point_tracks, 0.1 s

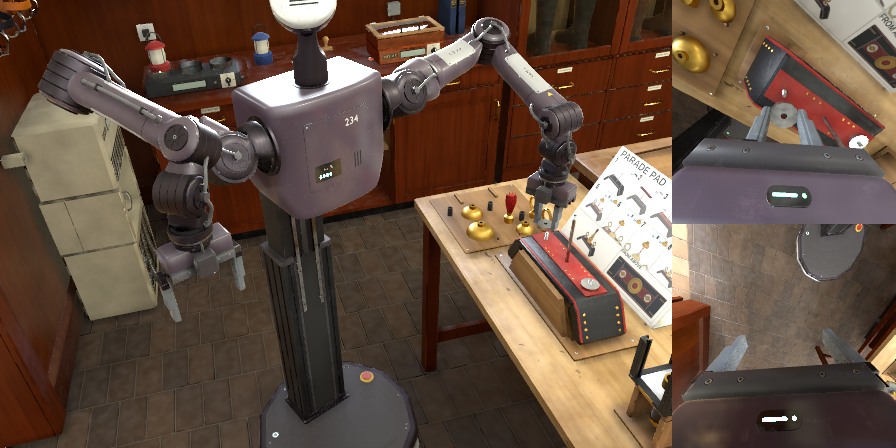R -217 125 1000, 7 82 57, 81 -38 45, 110. L 538 -7 1505, 7 82 57, 67 38 -64, 38. Base. Camera 1061, -7 -82 -57
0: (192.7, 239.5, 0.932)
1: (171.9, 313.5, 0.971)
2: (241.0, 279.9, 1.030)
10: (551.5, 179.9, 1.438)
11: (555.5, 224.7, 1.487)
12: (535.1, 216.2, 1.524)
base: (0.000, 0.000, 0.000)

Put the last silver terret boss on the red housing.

0: (192.6, 239.5, 0.932)
1: (171.9, 313.6, 0.971)
2: (241.0, 279.9, 1.030)
10: (552.5, 179.9, 1.441)
11: (554.6, 223.8, 1.493)
12: (537.7, 216.7, 1.524)
